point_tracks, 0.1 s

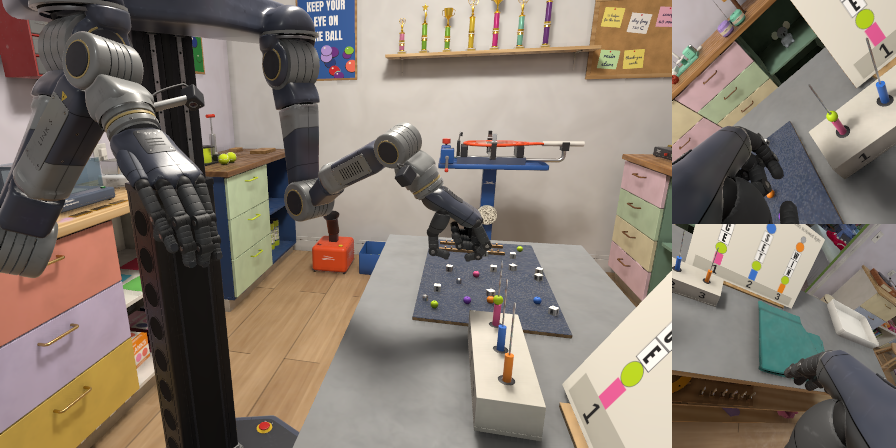R -186 21 527, 2 96 28, 75 17 -64, 96, tips 15 -12 123, 21 106 124, 4 106 125, -13 107 122, -28 104 102. L 220 68 789, 2 96 27, -96 -6 28, 13, tips 18 -27 106, 17 -67 108, 6 -43 74, -10 -41 66, -21 -39 60. Base. Camera 412, -2 -96 -28
0: (170.3, 140.7, 0.493)
1: (158.9, 231.8, 0.563)
2: (209.4, 250.6, 0.490)
3: (0.015, -0.012, 0.123)
4: (0.021, 0.106, 0.124)
5: (0.004, 0.106, 0.125)
6: (-0.013, 0.107, 0.122)
7: (-0.028, 0.104, 0.102)
10: (459.5, 195.9, 0.756)
11: (446.3, 259.5, 0.794)
12: (465.1, 261.0, 0.784)
13: (0.018, -0.027, 0.106)
14: (0.017, -0.067, 0.108)
15: (0.006, -0.043, 0.074)
16: (-0.010, -0.041, 0.066)
17: (-0.021, -0.039, 0.060)
base: (0.000, 0.000, 0.000)

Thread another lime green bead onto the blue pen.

0: (170.2, 140.7, 0.493)
1: (158.8, 231.8, 0.563)
2: (209.3, 250.7, 0.490)
10: (447.8, 215.0, 0.793)
11: (435.7, 274.8, 0.831)
12: (453.5, 276.5, 0.821)
13: (0.018, -0.027, 0.107)
15: (0.006, -0.044, 0.074)
17: (-0.021, -0.039, 0.059)
